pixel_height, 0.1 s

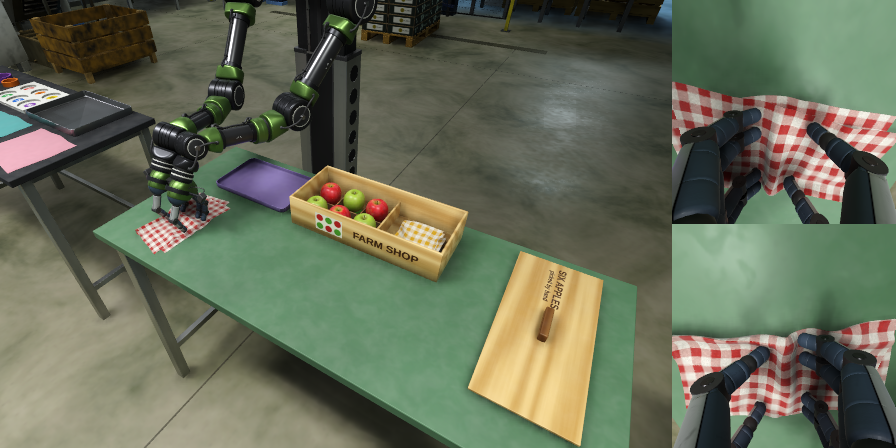R -509 754 973, 1 100 2, 51 -3 86, 31, tips 0 -24 145, 12 23 146, -12 23 146. L -438 754 921, 1 100 1, -52 2 -86, 50, tips 0 34 145, 12 -33 147, -12 -32 146. Base. Camera 772, 0 64 77, 100 0 0

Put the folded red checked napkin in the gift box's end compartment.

R173211014501500500501t500499500i500500500m500500500 L192221015500500500494t500496500i500504499m500504500 B500500500
